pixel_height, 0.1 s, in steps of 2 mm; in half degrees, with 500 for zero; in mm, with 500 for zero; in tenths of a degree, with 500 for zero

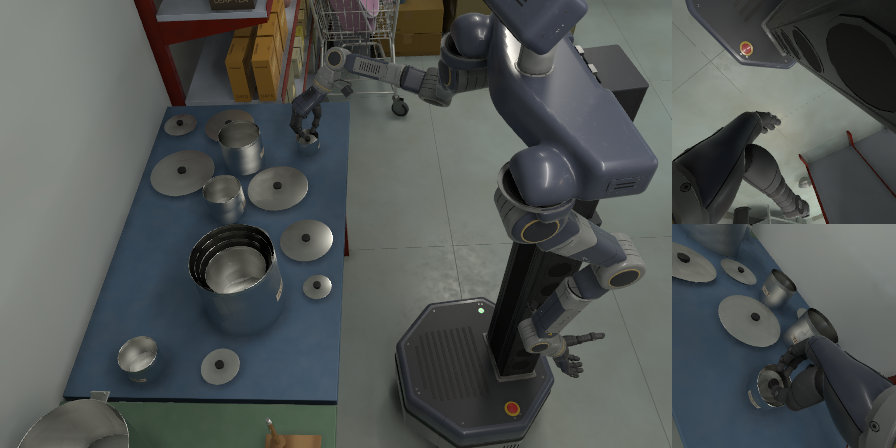R -166 1151 1331, -9 99 -5, -87 -10 -48, 20, tips 15 29 124, 24 65 125, 6 64 125, -10 41 63, -22 39 58. L 574 1406 701, 98 19 11, 19 -98 2, 96, tips 15 21 118, 21 -115 119, 4 -115 120, -13 -116 117, -28 -113 96. Base. Camera 2051, -5 77 64, 100 7 0

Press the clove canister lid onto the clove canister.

R306130451500500500506t500495500i500505500m500505500r500500502l501500502 L588348323500500500500t500500500m500499501r500500500 B500500500
